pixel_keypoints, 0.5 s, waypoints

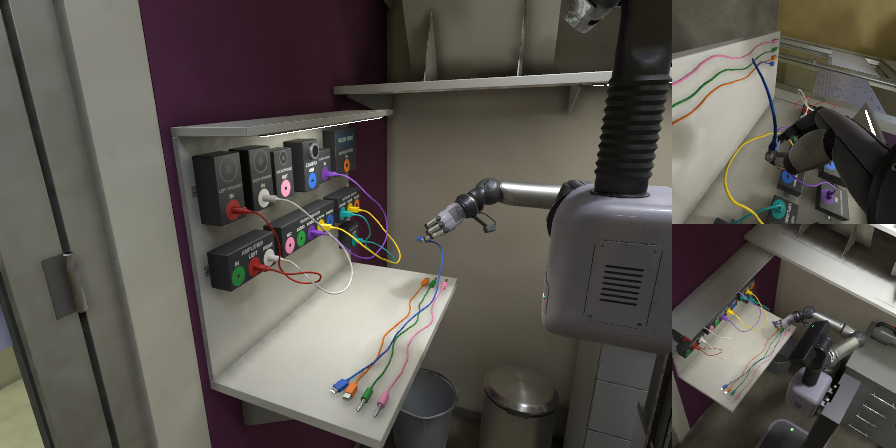R 234 37 1048, -68 51 53, -50 21 -84, 7, tips 14 25 104, 13 51 106, 6 38 54, -8 36 47. Base. Camera 534, -4 -95 -30

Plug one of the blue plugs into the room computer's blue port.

R572452535539490526537492532t501507498i501492498m500500500r500500500 B500500500
